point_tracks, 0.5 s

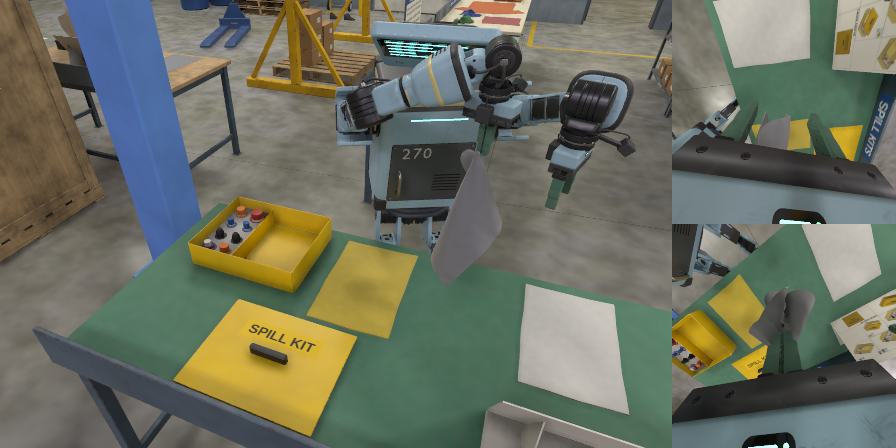R 342 -175 1020, 1 80 60, 75 39 -54, 2. L 477 -62 943, 1 80 60, -67 45 -59, 70. Base. Camera 996, -1 -81 -59
0: (492.9, 97.3, 0.949)
1: (478.0, 146.2, 1.026)
2: (486.9, 149.1, 1.014)
10: (575.1, 143.1, 0.871)
11: (549.7, 203.0, 0.916)
12: (565.2, 185.7, 0.969)
base: (0.000, 0.000, 0.000)

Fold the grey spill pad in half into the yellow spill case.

0: (492.9, 96.9, 0.949)
1: (478.3, 146.0, 1.026)
2: (486.7, 148.7, 1.015)
10: (575.1, 142.7, 0.871)
11: (549.8, 202.6, 0.917)
12: (565.3, 185.4, 0.969)
